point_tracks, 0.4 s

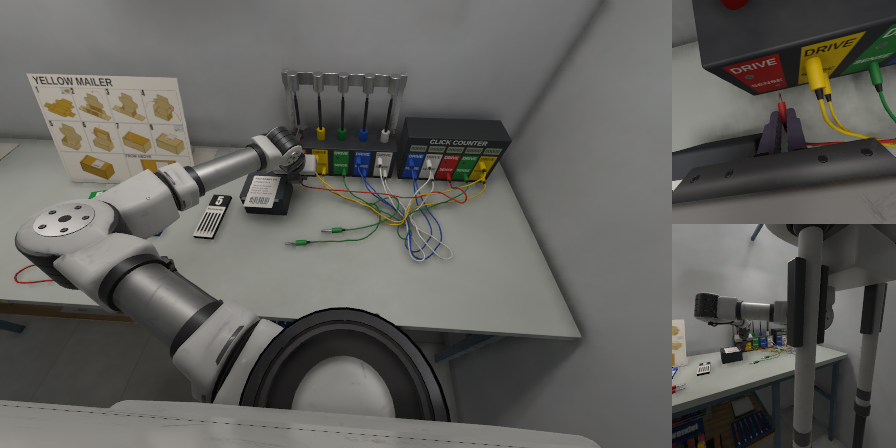R -104 -147 773, 5 10 99, 100 4 -5, 9. Base. Head 4 54. Camera 584, 0 -59 -81
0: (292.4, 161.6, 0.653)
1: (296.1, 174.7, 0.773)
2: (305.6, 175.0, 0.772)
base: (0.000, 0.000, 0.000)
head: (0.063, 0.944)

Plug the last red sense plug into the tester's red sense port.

0: (292.6, 162.4, 0.656)
1: (297.7, 175.4, 0.776)
2: (304.2, 175.6, 0.775)
head: (0.060, 0.942)
